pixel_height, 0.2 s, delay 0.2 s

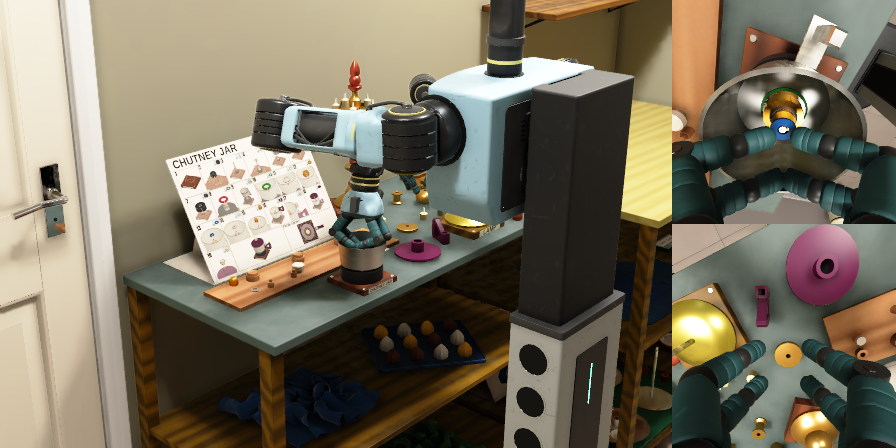R 191 758 2196, 0 100 0, -91 0 -41, 30, tips 18 -23 131, 19 23 131, -19 23 131, -19 -23 132. L 39 813 1922, -10 98 -17, 90 1 -44, 9, tips 19 12 109, 19 -13 110, -19 -7 108, -19 6 108. Base. Camera 887, 0 36 93, 100 1 0

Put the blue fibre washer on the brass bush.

R421183130500500500501t500500500i500500500m500500500r500500500 L357253072500500500501t500501500i500499500m500499500r500501500
